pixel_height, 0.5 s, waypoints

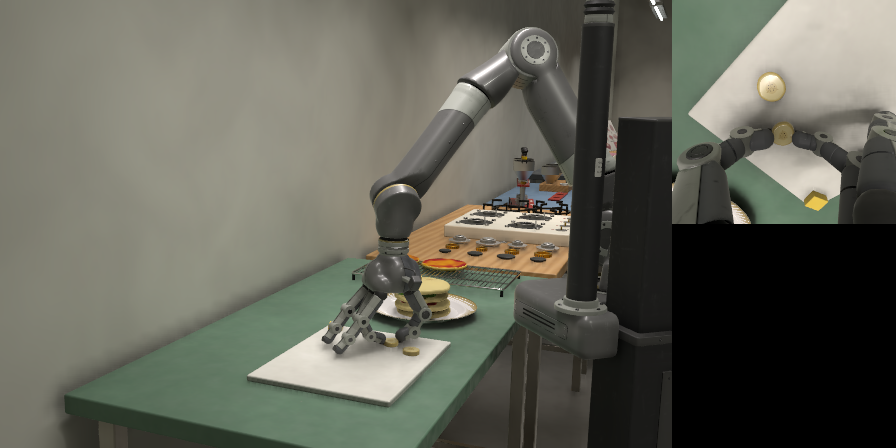R 110 489 1480, -2 100 -1, -94 -2 -34, 21, tips 0 -24 158, 30 118 163, 0 20 161, -30 118 162. Base. Camera 510, 0 17 99, 100 -1 0

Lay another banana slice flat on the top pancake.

R390330040500500500496t500501499i500504497m500498499r500501499 B500500500
